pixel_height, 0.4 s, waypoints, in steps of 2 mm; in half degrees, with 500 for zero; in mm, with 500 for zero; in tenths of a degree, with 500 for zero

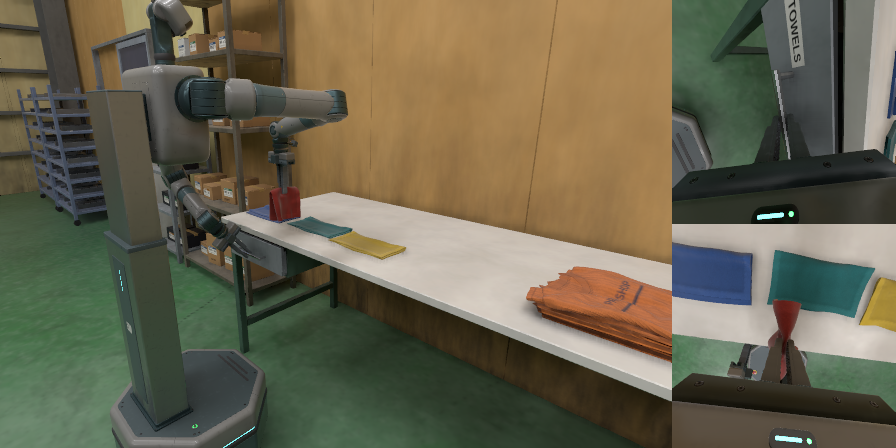R -233 370 1691, 0 100 0, 70 0 -71, 9. L -416 669 1707, 47 75 46, 53 -66 53, 14. Base. Camera 1356, 0 30 96, 100 1 0

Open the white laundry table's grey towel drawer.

R282189494500500500495 L222260343480500522486
